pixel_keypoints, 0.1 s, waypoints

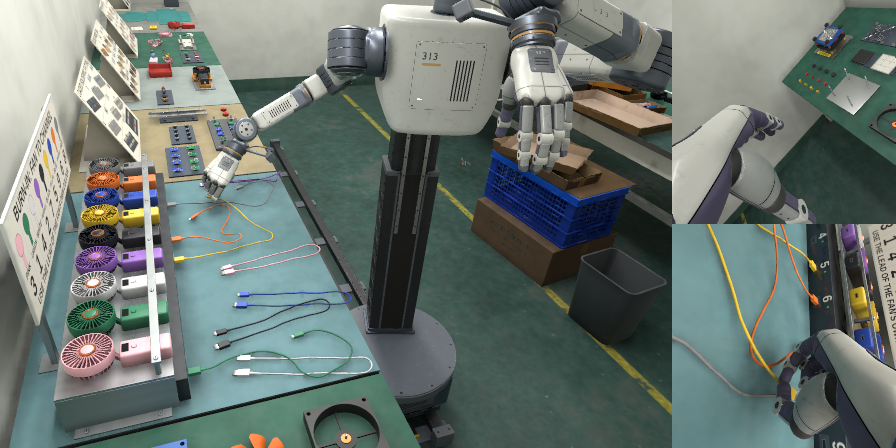R -360 -75 1510, -45 71 55, -20 52 -83, 0, tips 18 41 107, 20 53 108, 7 45 63, -10 43 57, -22 42 51. L 262 -115 747, -5 84 54, -4 -54 84, 96, tips 15 12 123, 21 -106 124, 4 -106 125, -13 -107 122, -28 -104 102. Base. Camera 791, 5 -84 -54

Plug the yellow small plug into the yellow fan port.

R392406490380451491377456491t501505497i500496498m500499500r500500499l501499501 L697260500 B500500500
